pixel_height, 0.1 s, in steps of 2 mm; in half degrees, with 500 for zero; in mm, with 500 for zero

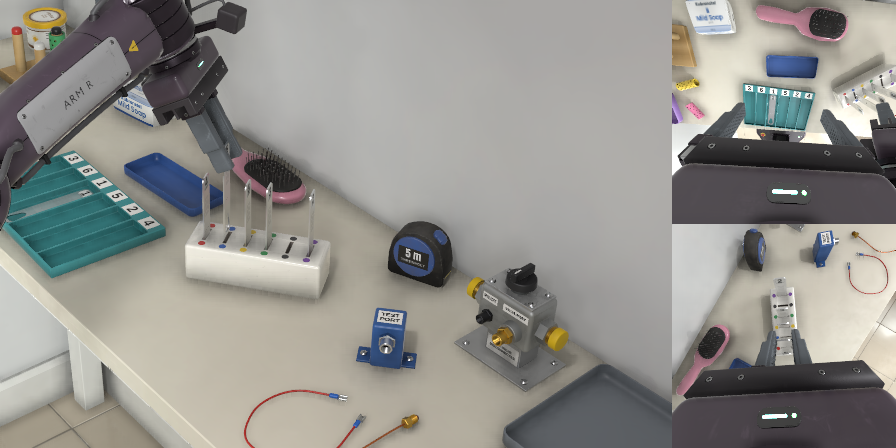R -95 622 1089, 45 89 -10, -22 0 -97, 21. L -223 548 1261, 0 100 0, 66 0 -75, 110. Camera 1581, 2 55 84, 100 -4 0

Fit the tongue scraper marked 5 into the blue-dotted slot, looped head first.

R225156478500500500494 L130026517500500500500
